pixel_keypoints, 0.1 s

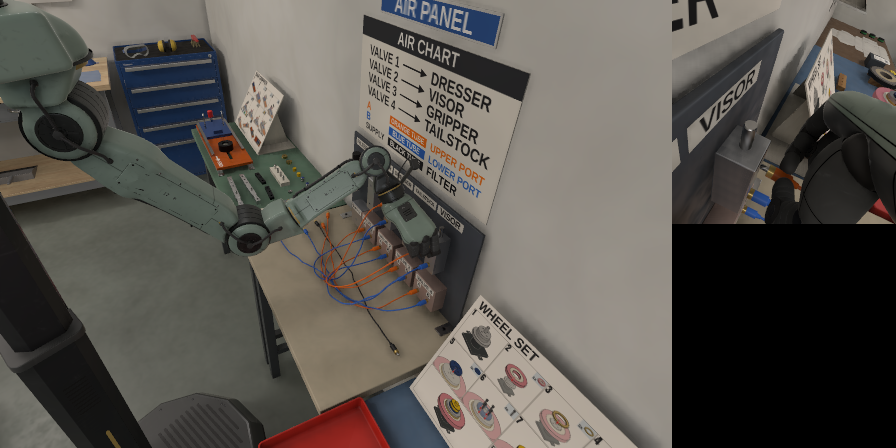R 219 69 1014, 25 69 68, 45 54 -71, 0, tips 23 42 128, 25 67 131, 8 54 76, -14 51 68. Base. Camera 889, 1 -80 -60

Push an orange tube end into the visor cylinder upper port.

R581488501584535501589542501t502508496i501492496m500500500r500500500 B500500500
